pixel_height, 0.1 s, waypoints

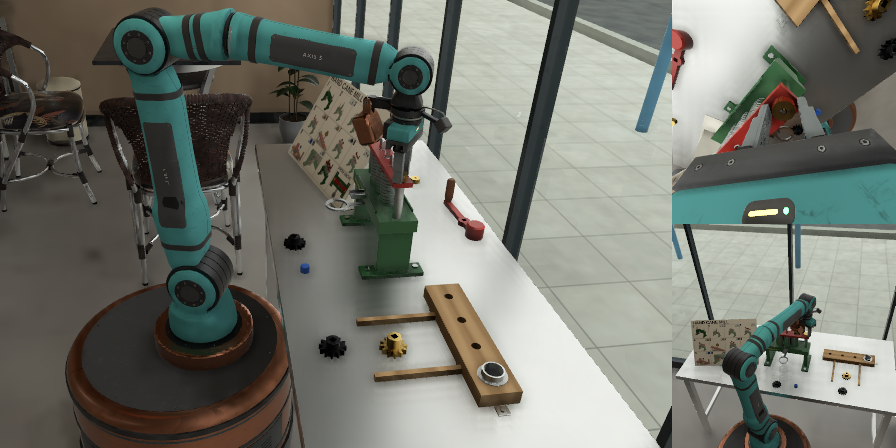R 168 552 1183, 1 100 0, -40 1 -92, 37. Base. Camera 810, 2 50 87, 100 -5 0

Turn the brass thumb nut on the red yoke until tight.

R400172259500558501481
